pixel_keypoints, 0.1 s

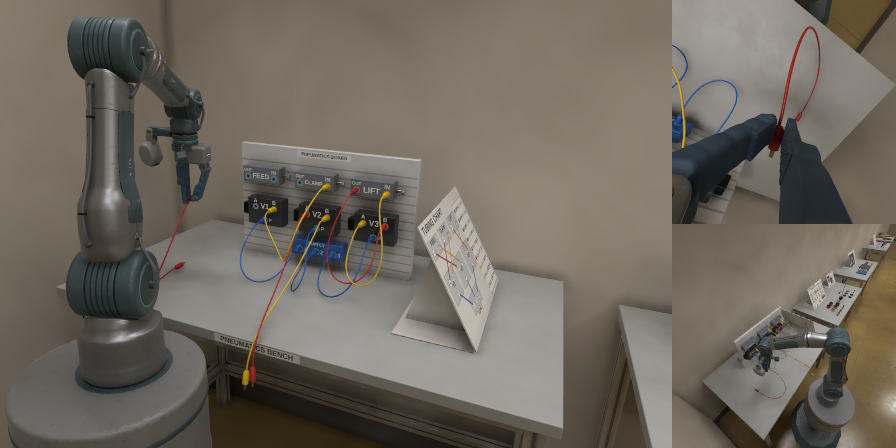R -392 -69 1324, -6 92 38, -99 -11 12, 11. Base. Camera 593, 3 -95 -31

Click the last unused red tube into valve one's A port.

R370403534377466533370465534 B500500500
